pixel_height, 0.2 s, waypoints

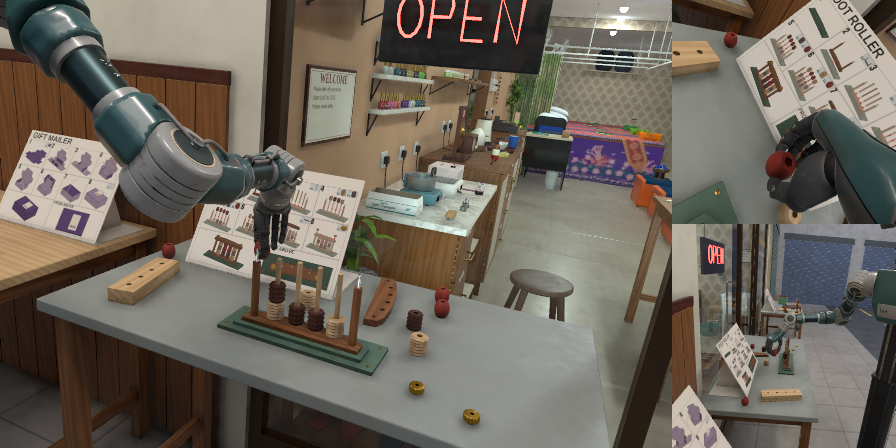R -125 369 1025, 0 100 2, -23 -1 97, 29, tips 15 25 124, 21 69 125, 4 68 125, -12 63 122, -28 65 109. Base. Camera 504, 3 28 96, 100 -9 0

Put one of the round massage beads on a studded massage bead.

R284238165500506500485t501510498i499493498m500497499r500500500l500500500 B500500500
